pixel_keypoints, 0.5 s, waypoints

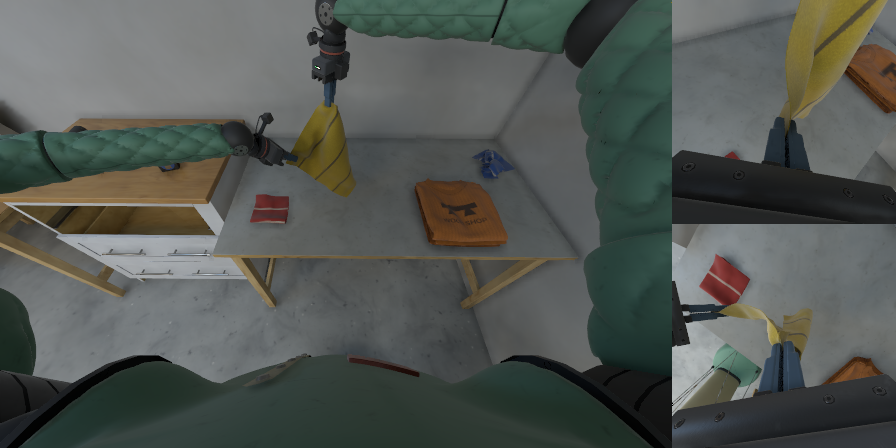R -21 -376 686, -8 55 83, 60 -64 48, 2. L -147 -228 771, 58 0 82, 67 58 -47, 2. Base. Head 0 53. Camera 1552, 0 -60 -80

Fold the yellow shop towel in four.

R481263504480331504482328499 L426393382450416423448414415 B500500500 E500500
